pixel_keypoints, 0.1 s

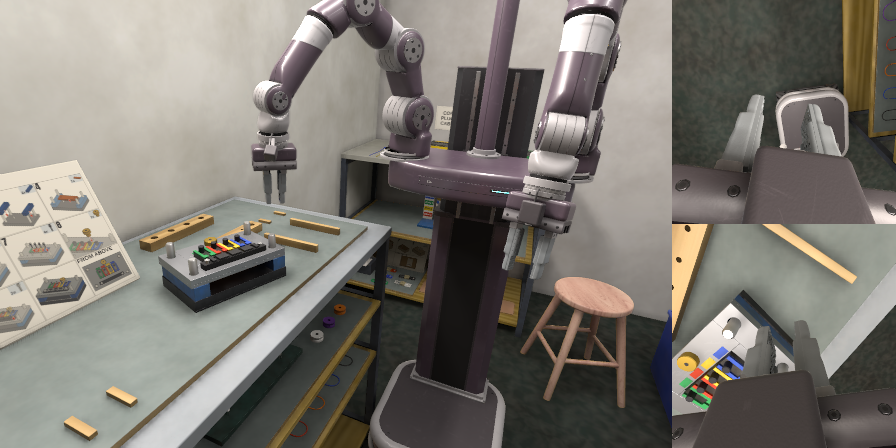R -143 -63 957, -4 90 44, 97 -7 25, 20. L 319 73 700, -18 96 20, -72 -27 64, 36. Base. Camera 462, 3 -93 -36

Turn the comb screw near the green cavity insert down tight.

R437383484428461481444457492 L704461500
